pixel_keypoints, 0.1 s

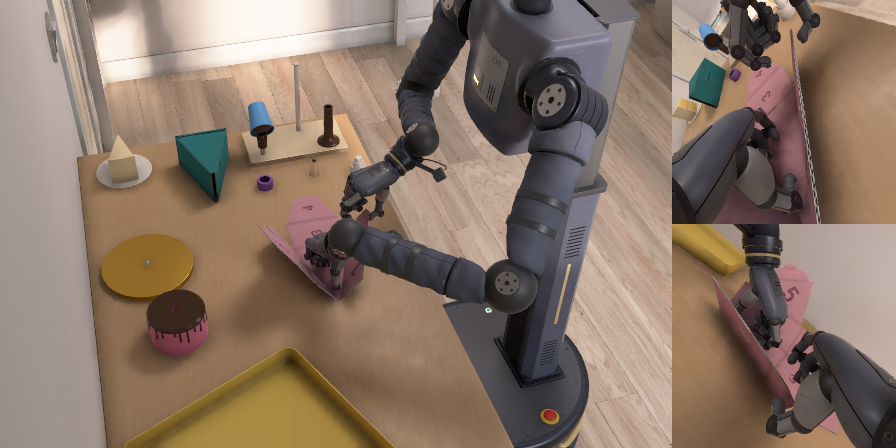R 47 -7 1924, -32 82 47, -79 4 -61, 31, tips 16 15 107, 16 79 108, 6 44 75, -10 40 66, -21 39 60. L -14 106 1866, -13 76 63, 24 64 -73, 31, tips 16 -15 107, 16 -78 107, 6 -44 74, -10 -40 66, -22 -39 59. Base. Camera 2167, 0 -75 -66

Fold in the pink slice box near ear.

R530422501520493500504493502t500500500i500500500m499500499r500500500l500500500 L499513504496593502489565505t499500499i498489504m500500499r500500500l501500500 B500500500
